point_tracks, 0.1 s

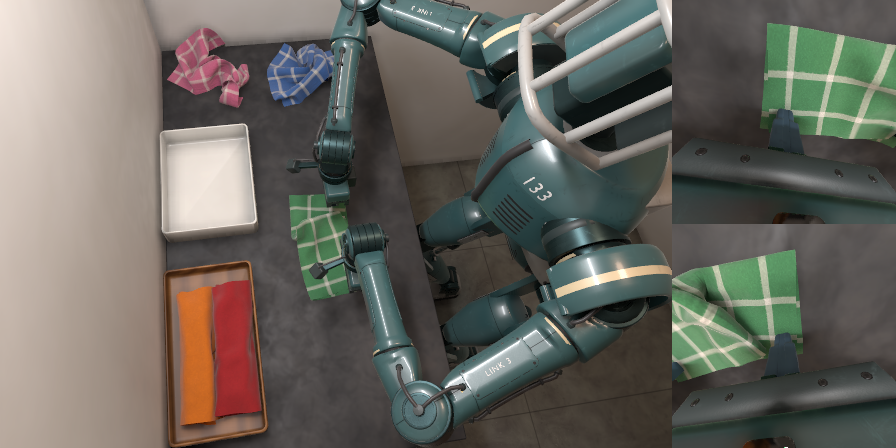R -9 -53 1176, -5 44 90, -16 -89 43, 0. L 34 111 1104, -8 39 92, -16 -91 37, 0. Camera 1063, 6 -42 -91
0: (333.4, 171.3, 1.068)
1: (331.9, 203.4, 1.172)
2: (330.5, 195.7, 1.180)
10: (357.5, 256.7, 0.993)
11: (350.1, 270.7, 1.107)
12: (351.7, 279.7, 1.100)

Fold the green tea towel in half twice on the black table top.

0: (333.4, 171.8, 1.070)
1: (331.8, 203.8, 1.173)
2: (330.4, 196.1, 1.182)
10: (357.4, 257.1, 0.995)
11: (350.0, 271.0, 1.109)
12: (351.6, 280.0, 1.102)
